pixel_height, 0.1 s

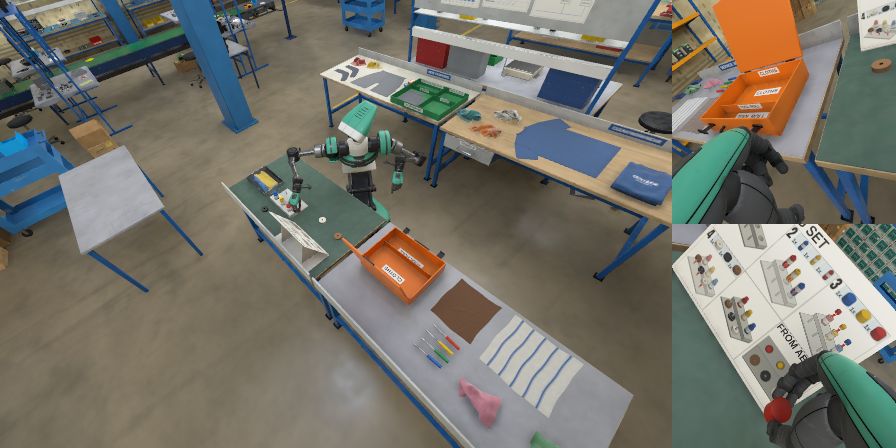R -456 1514 1386, 0 100 0, -40 0 -92, 19, tips 15 29 124, 24 64 125, 6 63 125, -10 43 56, -22 42 51. L 242 1473 1468, -19 98 -7, 13 9 99, 23, tips 15 -21 124, 15 -73 125, 6 -43 74, -10 -40 66, -21 -39 60. Base. Camera 1656, -9 78 62, 99 12 0

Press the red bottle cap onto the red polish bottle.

R296207143500505500485t502517495i498490497m500494498r500500500l500500500 L391189183500500500499t500500500i500500500m500500500r500500499l500500499 B500500500
